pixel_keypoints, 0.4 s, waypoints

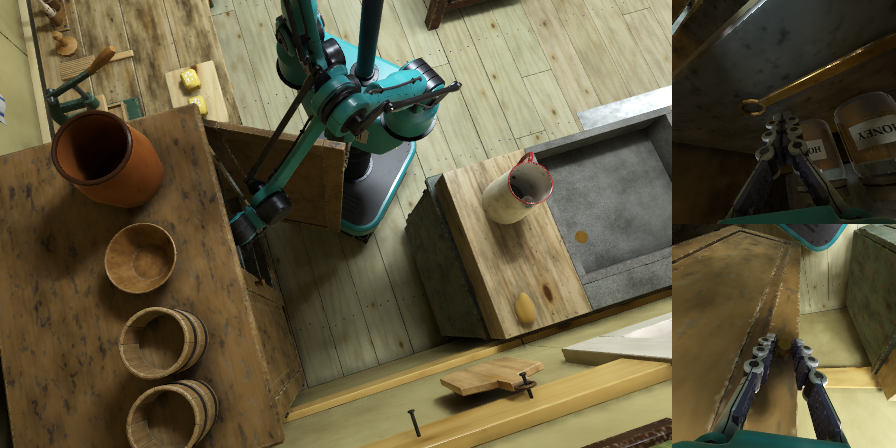R 1 -176 1350, -9 65 76, 98 18 -4, 25. L -398 51 1325, -62 15 77, -5 97 -23, 0. Camera 1334, 0 -23 -97

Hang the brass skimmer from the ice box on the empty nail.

R503362500493410500505412500 L381517500363532499365518501
